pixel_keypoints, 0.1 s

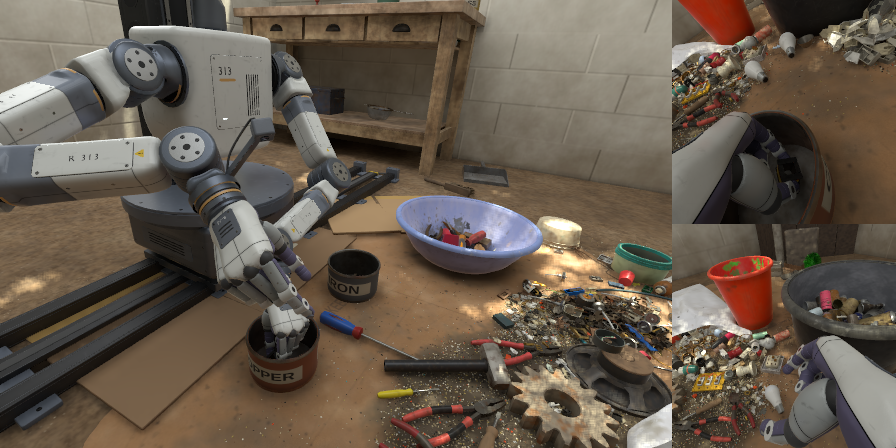R -41 83 434, 63 67 40, 12 42 -90, 40, tips 15 9 125, 15 84 125, 6 44 74, -10 40 66, -22 39 60. L -124 268 683, -18 95 25, -58 -31 75, 11, tips 13 -28 124, 15 -63 125, 6 -45 62, -10 -43 56, -22 -41 51. Base. Camera 577, 5 -90 -42

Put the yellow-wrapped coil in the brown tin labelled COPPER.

R397502500466578495468616505t499500500i500500500m500500500r500500500l500500500 L446623504435698498440707510t502496499i501504499m500500500r500501500l501501501
